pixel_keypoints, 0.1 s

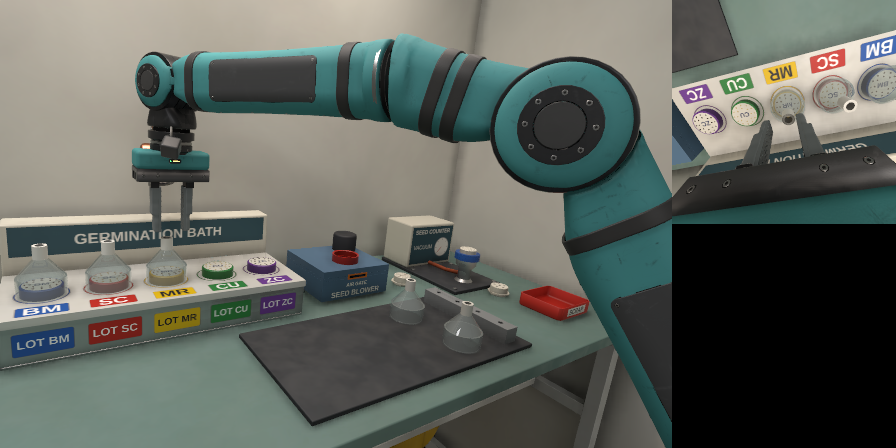R -276 -1 714, -9 97 22, -83 5 -55, 34. Base. Camera 354, 9 -97 -22

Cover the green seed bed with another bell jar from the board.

R374392514387497513355500514 B500500500
